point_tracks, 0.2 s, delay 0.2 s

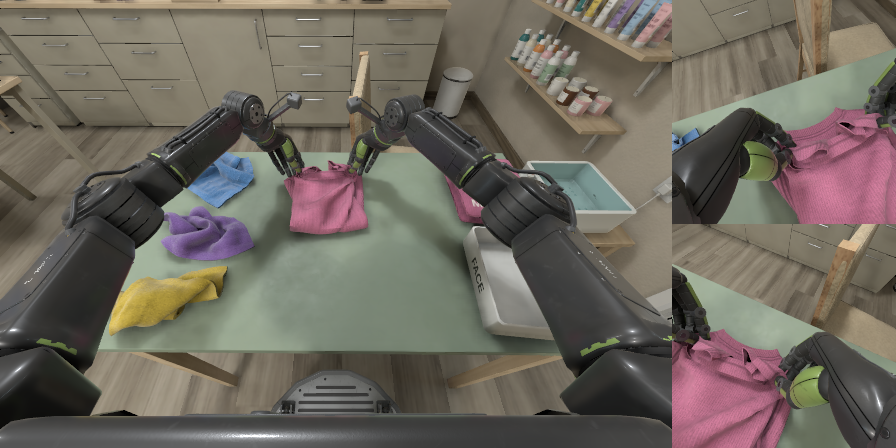R 45 -150 710, -38 74 55, -7 -61 79, 0, tips 17 46 121, 20 61 126, 3 57 125, -12 52 122, -28 55 109. L -105 -148 706, 38 75 54, 6 56 -82, 0, tips 18 -50 121, 26 -59 127, 3 -51 124, -13 -49 121, -27 -50 109. Base. Head 0 52. Camera 520, 0 -61 -79
0: (370.9, 128.1, 0.645)
1: (351.5, 170.6, 0.703)
2: (350.6, 167.4, 0.718)
3: (0.017, 0.046, 0.121)
4: (0.020, 0.061, 0.126)
5: (0.003, 0.057, 0.125)
6: (-0.012, 0.052, 0.122)
7: (-0.028, 0.055, 0.109)
10: (274.9, 128.2, 0.641)
11: (296.8, 170.9, 0.698)
12: (297.2, 168.0, 0.714)
13: (0.018, -0.050, 0.121)
14: (0.026, -0.059, 0.127)
15: (0.003, -0.051, 0.124)
16: (-0.013, -0.049, 0.121)
17: (-0.027, -0.050, 0.109)
base: (0.000, 0.000, 0.000)
head: (-0.001, 0.906)

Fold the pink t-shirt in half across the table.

0: (370.7, 128.0, 0.648)
1: (351.5, 170.6, 0.705)
2: (350.7, 167.4, 0.721)
3: (0.019, 0.067, 0.109)
4: (0.020, 0.041, 0.118)
5: (0.004, 0.048, 0.121)
6: (-0.012, 0.053, 0.122)
10: (275.2, 127.8, 0.646)
11: (297.0, 170.4, 0.701)
12: (297.4, 167.6, 0.718)
13: (0.020, -0.071, 0.108)
14: (0.020, -0.037, 0.117)
15: (0.004, -0.044, 0.120)
